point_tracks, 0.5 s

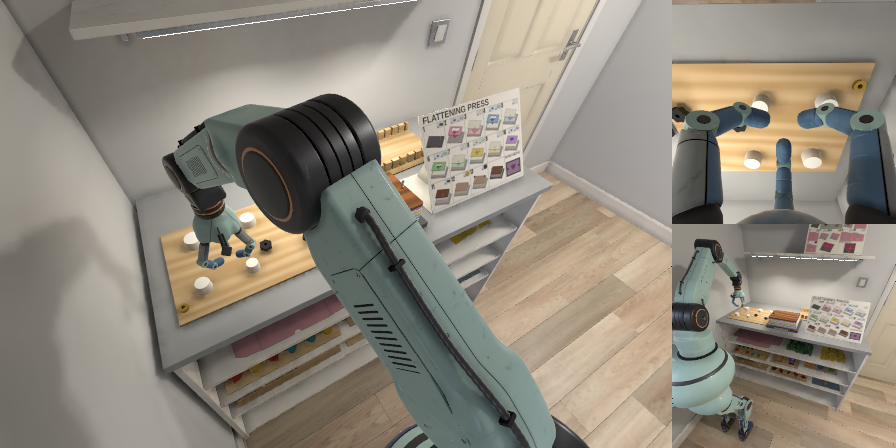R -249 74 732, 0 69 73, -100 -2 2, 33, tips 0 -25 133, 21 12 132, -21 12 133. Base. Head -27 46. Camera 1561, 0 -69 -72
0: (213.5, 218.8, 0.645)
1: (239.5, 254.8, 0.732)
2: (216.9, 254.4, 0.733)
3: (0.000, -0.025, 0.133)
4: (0.021, 0.012, 0.132)
5: (-0.021, 0.012, 0.133)
base: (0.000, 0.000, 0.000)
head: (-0.469, 0.806)

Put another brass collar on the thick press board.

0: (161.6, 256.9, 0.635)
1: (193.8, 289.0, 0.722)
2: (170.9, 288.4, 0.723)
3: (0.000, -0.025, 0.132)
4: (0.022, 0.012, 0.132)
head: (-0.469, 0.808)
